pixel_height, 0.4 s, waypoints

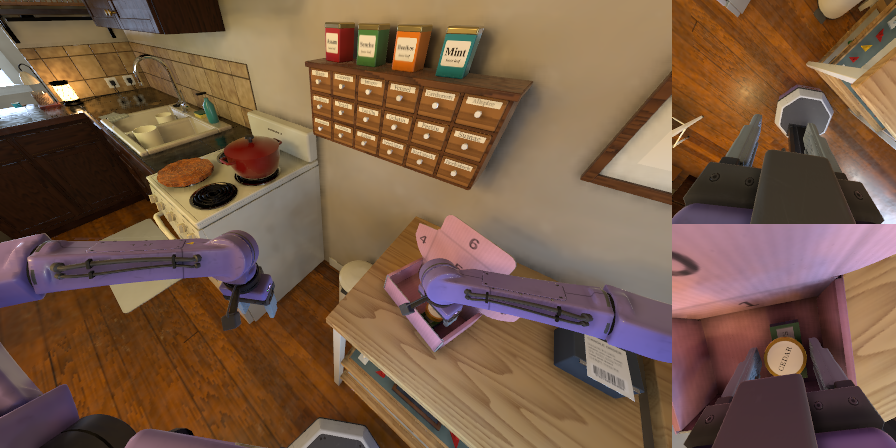R 285 606 291, 30 94 16, 48 0 -88, 68. L -188 526 255, 0 100 0, 99 0 -14, 60. Base. Camera 658, 0 69 72, 100 0 0

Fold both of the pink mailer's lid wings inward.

R445304114494483504497 L258307132 B500500500
